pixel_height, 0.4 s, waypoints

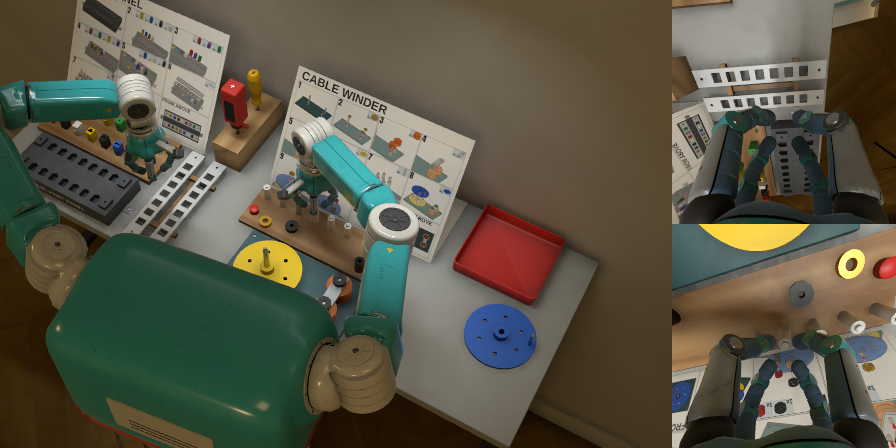R -34 1593 1165, -1 100 -2, 0 2 100, 27, tips 0 -20 123, 21 0 123, 0 20 123, -20 0 123. L -372 1490 1178, 0 100 -1, 18 -1 -98, 28, tips 0 21 123, 21 0 123, 0 -21 123, -21 0 123. Base. Camera 1675, 1 82 57, 100 -1 0

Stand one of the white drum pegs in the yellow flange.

R314202080500500500501t500500500i500500500m500500501r500500500 L152167185500500500501t500499500i500500500m500500500r500500500 B500500500
